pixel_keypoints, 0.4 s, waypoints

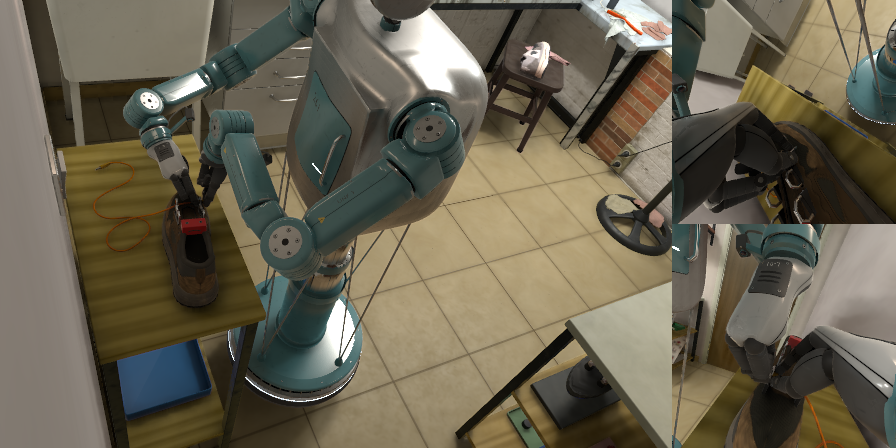R -310 -53 1176, 30 79 53, 31 44 -84, 0, tips 15 37 124, 17 55 125, 7 45 63. L -286 -56 1185, -31 89 34, 39 45 -81, 0, tips 15 -37 124, 16 -55 125, 7 -44 68. Base. Camera 1010, 23 -65 -73

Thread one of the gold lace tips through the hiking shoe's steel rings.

R333392501358459502359466498t500495500i499507500m499499509 L383385499371465498369457502t501492497i501508497m500500496 B501500500
